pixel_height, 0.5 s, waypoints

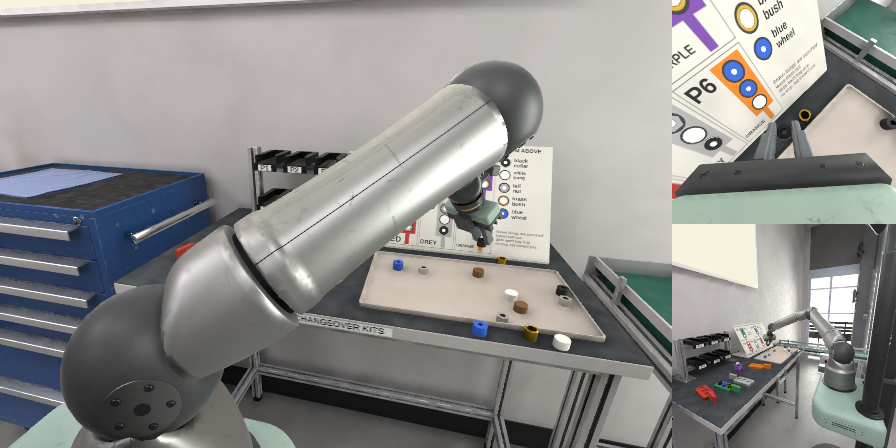R 356 316 779, 50 80 35, 58 0 -82, 21. Base. Camera 385, 0 35 94, 100 -1 0

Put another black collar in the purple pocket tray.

R401230070500498500479 B500500500
